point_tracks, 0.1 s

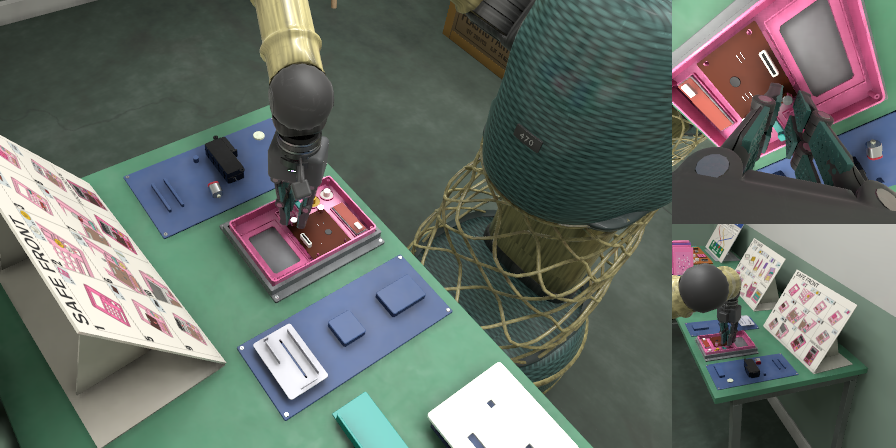R -65 -25 982, -8 62 78, -98 -21 6, 16. Camera 799, 8 -62 -78
0: (297.4, 155.4, 0.888)
1: (305.7, 209.9, 0.980)
2: (284.4, 205.4, 0.983)

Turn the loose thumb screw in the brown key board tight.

0: (294.0, 155.8, 0.889)
1: (302.6, 206.4, 0.986)
2: (281.1, 209.4, 0.979)
